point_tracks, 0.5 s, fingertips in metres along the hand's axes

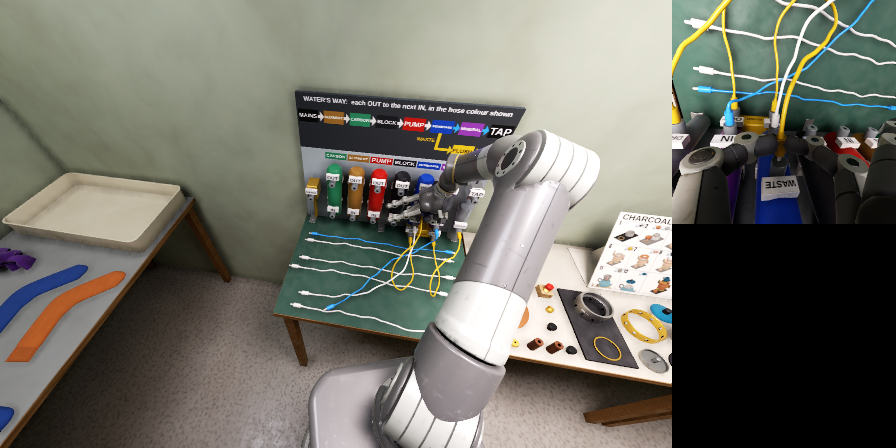R 316 -15 1017, -16 52 84, -98 -16 -9, 6, tips 0 -19 158, 30 125 157, 0 10 161, -30 127 155. Base. Head -8 48. Camera 1711, 0 -67 -74
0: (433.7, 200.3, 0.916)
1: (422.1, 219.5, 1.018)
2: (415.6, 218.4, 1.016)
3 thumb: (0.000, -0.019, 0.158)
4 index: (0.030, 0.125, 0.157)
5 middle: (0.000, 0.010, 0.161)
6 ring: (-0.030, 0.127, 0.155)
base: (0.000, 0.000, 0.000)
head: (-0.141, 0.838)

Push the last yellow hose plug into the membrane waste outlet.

0: (432.8, 199.4, 0.924)
1: (420.7, 218.4, 1.026)
2: (415.7, 217.6, 1.024)
3 thumb: (0.000, 0.001, 0.145)
4 index: (0.030, 0.127, 0.156)
5 middle: (0.000, -0.022, 0.136)
